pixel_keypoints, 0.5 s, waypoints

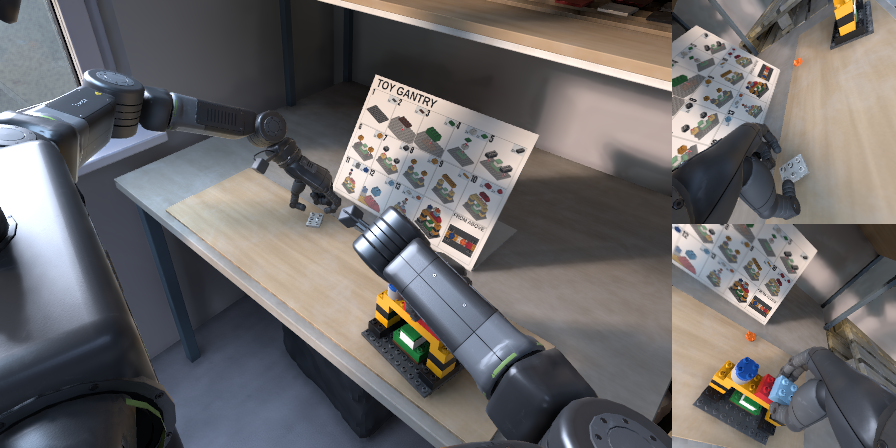R 143 130 742, 2 79 62, 80 -38 47, 26, tips 16 25 124, 23 66 125, 6 66 125, -10 43 56, -22 42 50. L -49 -26 1097, 0 78 63, -98 -13 16, 26, tips 16 -19 107, 16 -76 107, 7 -44 74, -10 -40 66, -21 -39 60. Base. Camera 705, 0 -78 -63

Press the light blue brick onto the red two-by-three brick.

R599534495578632494600609497t500499500i500501500m500501500r500500500l500500500 L477431516471493514487497515t500500500i500500500m500500500r500500500l501500499 B500500500
